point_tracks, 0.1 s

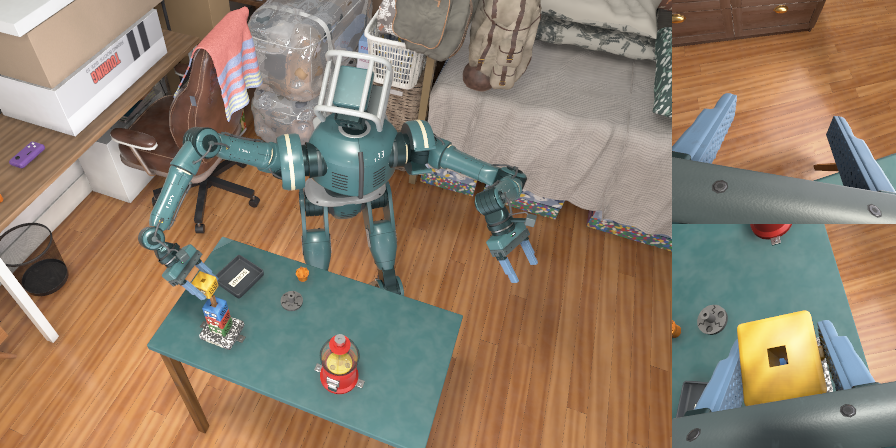R -366 179 1560, 64 67 38, -38 70 -60, 56. L 498 120 1462, 48 86 18, -73 51 -46, 78. Base. Camera 1553, 0 -66 -76
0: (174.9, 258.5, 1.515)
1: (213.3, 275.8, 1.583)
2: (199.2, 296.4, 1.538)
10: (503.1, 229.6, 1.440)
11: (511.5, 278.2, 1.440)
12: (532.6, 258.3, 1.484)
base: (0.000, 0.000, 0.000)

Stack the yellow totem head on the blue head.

0: (179.3, 260.2, 1.516)
1: (216.7, 278.6, 1.580)
2: (204.9, 296.3, 1.542)
10: (503.0, 229.4, 1.440)
11: (511.4, 278.1, 1.440)
12: (532.5, 258.2, 1.484)
